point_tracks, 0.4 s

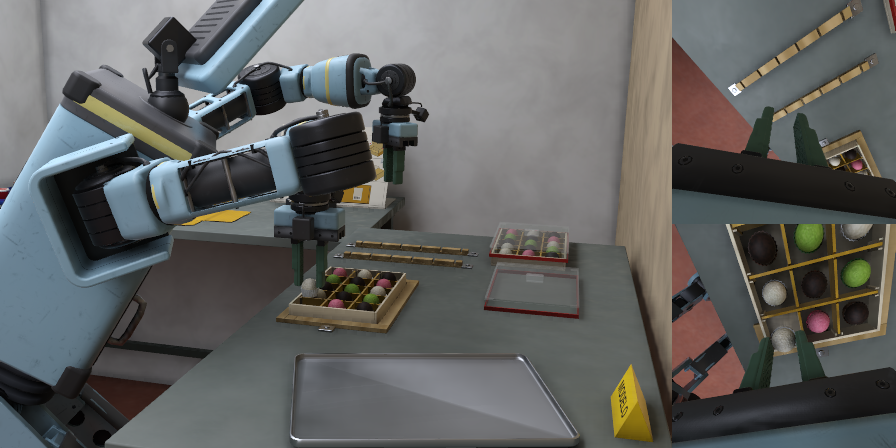R -44 93 1399, -1 98 21, 96 7 -27, 27. L 124 -101 1789, -1 98 22, 48 19 -86, 25. Base. Camera 458, 1 -98 -22
0: (308.7, 208.4, 1.373)
1: (295.5, 276.7, 1.405)
2: (322.1, 279.0, 1.392)
10: (393.8, 120.9, 1.763)
11: (397.9, 178.1, 1.770)
12: (386.7, 175.0, 1.809)
base: (0.000, 0.000, 0.000)

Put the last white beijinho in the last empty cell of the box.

0: (309.1, 221.4, 1.377)
1: (296.1, 289.3, 1.409)
2: (322.3, 291.6, 1.396)
10: (393.9, 120.9, 1.763)
11: (397.9, 178.1, 1.770)
12: (386.7, 175.0, 1.809)
